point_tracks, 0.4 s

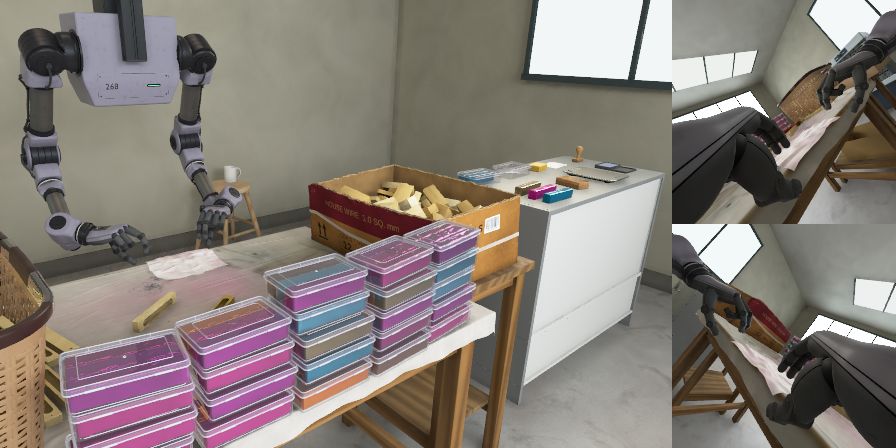R -558 86 1479, 66 73 18, 74 -61 -28, 44, tips 15 17 125, 23 77 126, 5 77 126, -11 40 66, -27 37 59. L -401 47 1601, -8 91 -42, 5 42 91, 45, tips 15 -17 124, 23 -77 125, 5 -77 125, -11 -40 66, -27 -37 60. Base. Camera 589, 2 -95 -32
0: (106.8, 222.6, 1.457)
1: (130.9, 260.0, 1.488)
2: (145.4, 246.6, 1.469)
3: (0.015, 0.017, 0.125)
4: (0.023, 0.077, 0.126)
5: (0.005, 0.077, 0.126)
6: (-0.011, 0.040, 0.066)
7: (-0.027, 0.037, 0.059)
10: (211.4, 203.4, 1.651)
11: (207.3, 242.4, 1.630)
12: (201.3, 234.0, 1.571)
13: (0.015, -0.017, 0.124)
14: (0.023, -0.077, 0.125)
15: (0.005, -0.077, 0.125)
16: (-0.011, -0.040, 0.066)
17: (-0.027, -0.037, 0.060)
base: (0.000, 0.000, 0.000)

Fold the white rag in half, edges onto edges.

0: (109.4, 233.7, 1.467)
1: (136.5, 269.2, 1.495)
2: (149.8, 253.5, 1.474)
3: (0.015, 0.015, 0.125)
4: (0.023, 0.079, 0.126)
5: (0.005, 0.079, 0.125)
6: (-0.011, 0.040, 0.067)
10: (211.6, 214.1, 1.656)
11: (206.4, 252.6, 1.625)
12: (200.6, 242.2, 1.566)
13: (0.015, -0.016, 0.124)
14: (0.023, -0.078, 0.125)
15: (0.005, -0.078, 0.125)
16: (-0.012, -0.040, 0.066)
